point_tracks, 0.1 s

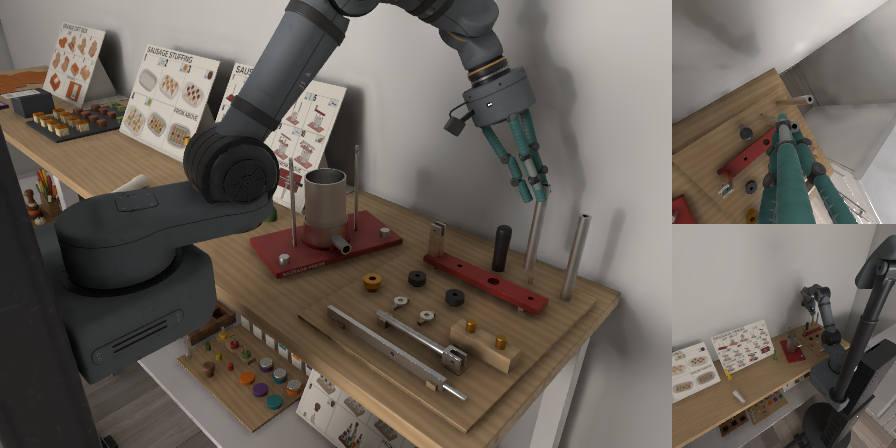R 332 -54 860, 43 88 18, 74 -23 -63, 20. Base. Camera 546, 0 -88 -47
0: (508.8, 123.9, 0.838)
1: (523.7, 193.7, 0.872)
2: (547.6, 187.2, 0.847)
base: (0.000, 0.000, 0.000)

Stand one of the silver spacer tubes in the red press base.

0: (488.2, 100.6, 0.824)
1: (510.1, 170.7, 0.852)
2: (521.9, 167.0, 0.840)
